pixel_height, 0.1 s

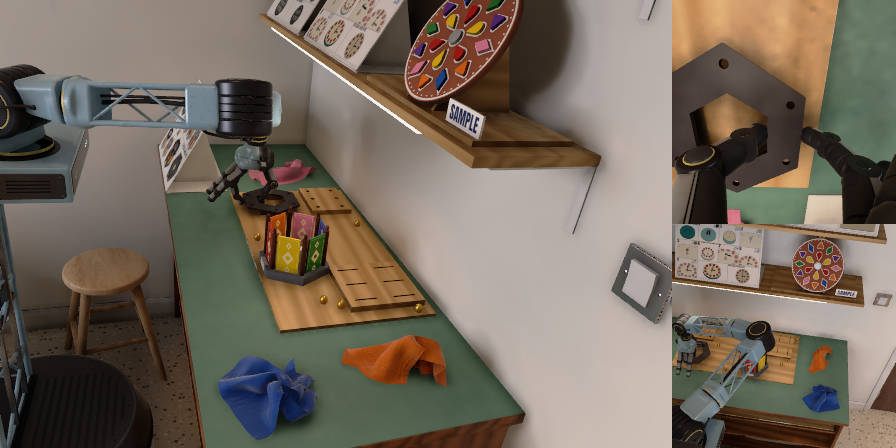R -179 706 1534, -3 100 -1, -95 -3 -32, 37, tips 0 -31 176, 30 124 157, 0 30 179, -30 121 160. Base. Camera 748, 5 45 89, 99 -12 0

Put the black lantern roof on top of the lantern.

R251197042500500500484t500507497i500497503m500488496r500502498 B500500500
